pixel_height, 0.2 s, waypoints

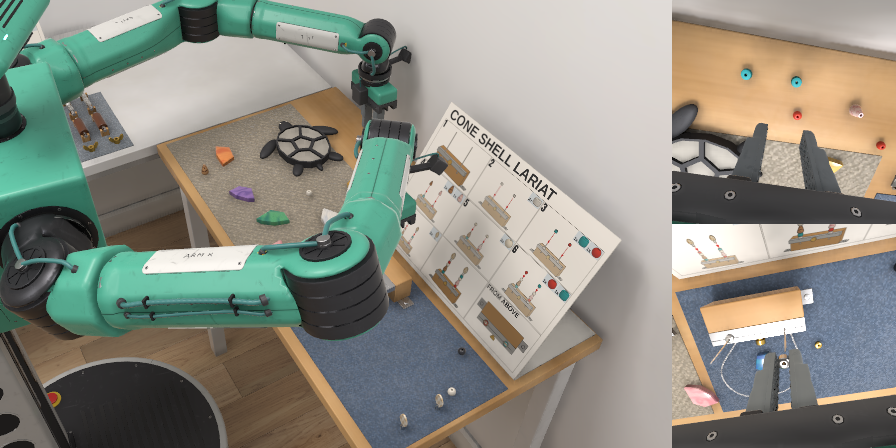R 88 876 859, 0 100 0, 51 -1 -86, 11. L 86 935 1265, 0 100 -1, 50 -1 -87, 32. Base. Camera 1025, 1 70 72, 100 -1 0

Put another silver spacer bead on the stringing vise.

R382238149500500500489 L372122068501499499500 B500500500
